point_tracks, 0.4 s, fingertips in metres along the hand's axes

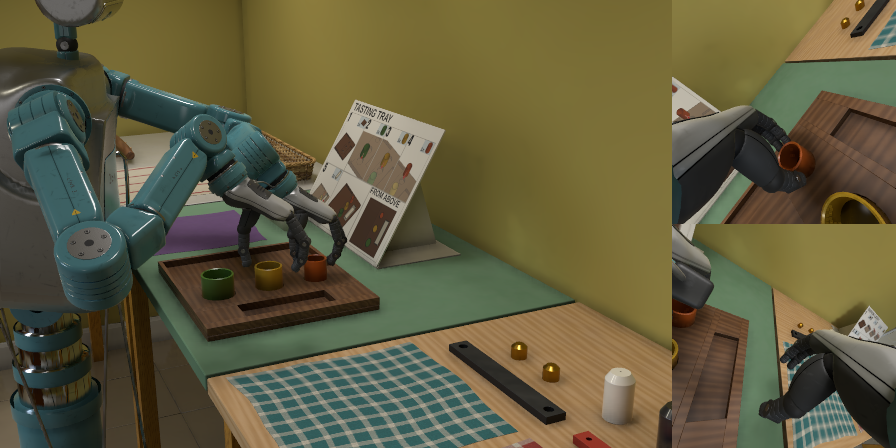R -103 57 1409, 2 95 31, 99 3 -15, 66, tips 15 6 124, 21 87 125, 4 88 126. L -35 63 1619, 2 96 29, -99 6 -13, 44, tips 15 -13 124, 21 -73 125, 5 -72 126. Base. Camera 1400, -2 -96 -30
0: (267.9, 186.7, 1.372)
1: (244.9, 257.9, 1.416)
2: (297.5, 259.8, 1.403)
3 thumb: (0.015, 0.006, 0.124)
4 index: (0.021, 0.087, 0.125)
5 middle: (0.004, 0.088, 0.126)
10: (314.3, 194.4, 1.584)
11: (298.4, 258.5, 1.614)
12: (333.1, 256.3, 1.623)
13 thumb: (0.015, -0.013, 0.124)
14 index: (0.021, -0.073, 0.125)
15 middle: (0.005, -0.072, 0.126)
base: (0.000, 0.000, 0.000)

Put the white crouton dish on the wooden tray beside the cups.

0: (267.9, 186.6, 1.372)
1: (244.8, 257.8, 1.416)
2: (297.5, 259.7, 1.403)
10: (307.0, 169.0, 1.644)
11: (283.6, 232.1, 1.671)
12: (333.9, 228.3, 1.688)
13 thumb: (0.015, 0.000, 0.125)
14 index: (0.021, -0.092, 0.125)
15 middle: (0.005, -0.093, 0.126)
